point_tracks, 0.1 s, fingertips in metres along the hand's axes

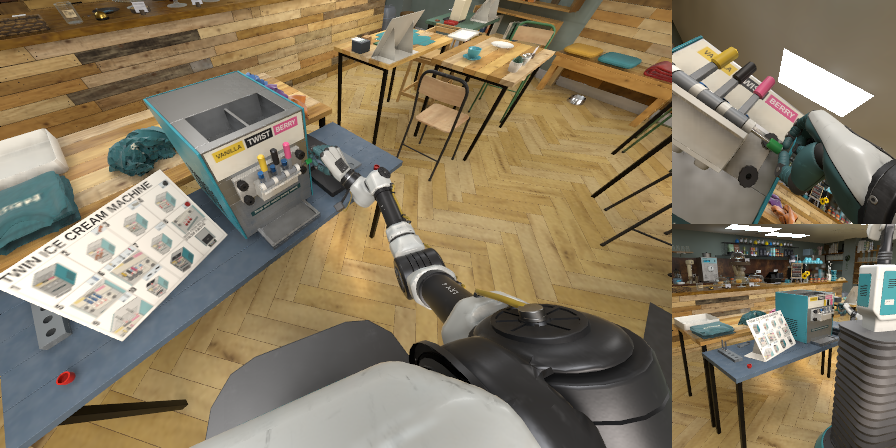R -84 -222 746, -75 -34 57, -24 -66 -71, 0, tips 17 38 106, 19 56 107, 7 43 74, -10 41 66, -21 39 59. Base. Head -20 52. Camera 1450, 1 -60 -80
0: (336.9, 163.1, 0.678)
1: (310.6, 159.0, 0.753)
2: (308.7, 153.7, 0.739)
3 thumb: (0.017, 0.038, 0.106)
4 index: (0.019, 0.056, 0.107)
5 middle: (0.007, 0.043, 0.074)
6 ring: (-0.010, 0.041, 0.066)
7 little: (-0.021, 0.039, 0.059)
base: (0.000, 0.000, 0.000)
head: (-0.349, 0.902)

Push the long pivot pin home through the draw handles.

0: (335.5, 164.0, 0.676)
1: (309.2, 159.8, 0.751)
2: (307.3, 154.6, 0.736)
3 thumb: (0.017, 0.037, 0.106)
